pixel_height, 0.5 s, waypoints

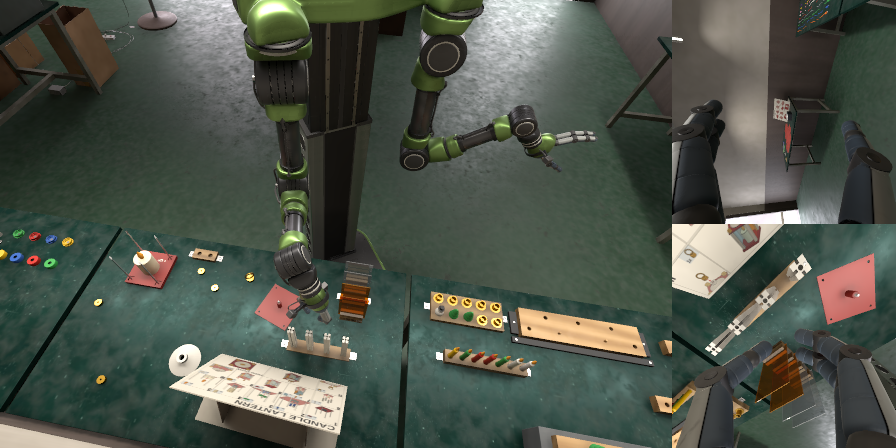R -34 972 375, 1 100 1, -71 0 70, 25, tips 0 -22 145, 12 20 146, -12 20 146. L 803 766 847, 98 14 -13, -14 99 2, 126, tips 0 75 145, 12 -74 147, -12 -74 147. Base. Camera 1176, 2 81 58, 100 -3 0

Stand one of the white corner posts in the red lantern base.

R292327188499518501501t500500500i500500500m500500500 L572152411i500500500 B500500500
